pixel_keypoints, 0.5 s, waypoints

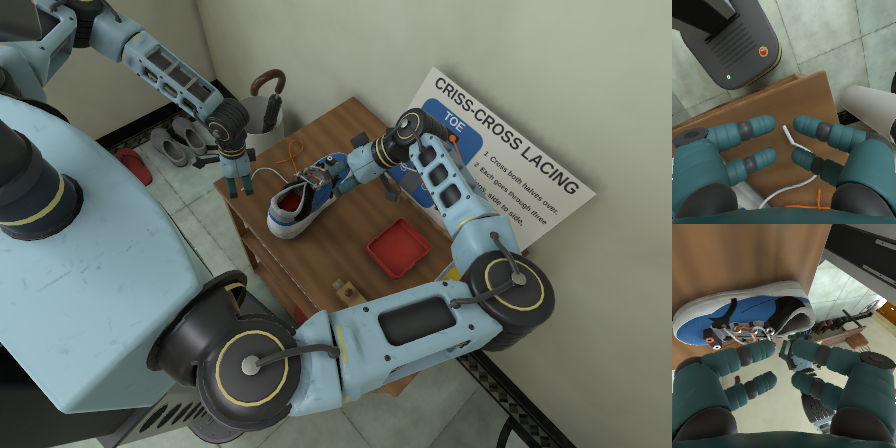R -5 -92 747, -66 27 70, -55 47 -69, 14, tips 19 -15 109, 19 15 109, -19 15 109, -19 -15 109. L -250 -98 905, -14 50 85, -33 -84 43, 14, tips 19 15 109, 19 -15 110, -19 -15 109, -19 15 109. Base. Camera 820, 9 -43 -90

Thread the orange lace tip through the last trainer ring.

R539400500t500500500i500500500m500500499r500501499 L423357513423406506409415495t500500500i500500500m500500500r500500500 B500500500
